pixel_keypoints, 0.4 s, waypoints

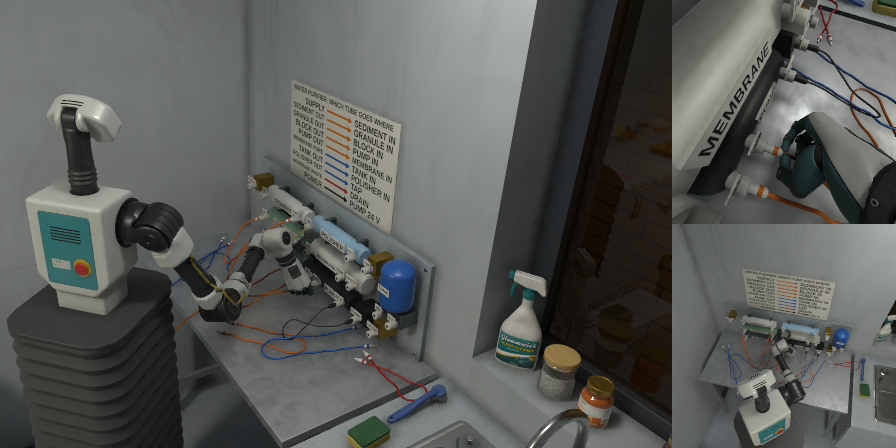R -105 220 2039, 9 52 85, 49 72 -49, 0, tips 15 38 106, 20 54 109, 7 45 63, -10 44 56, -22 42 51. Base. Camera 1970, 5 -90 -44

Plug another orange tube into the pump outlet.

R464571500468591500471598500t504511493i501487491m500500501r500500500l501499501 B500500500
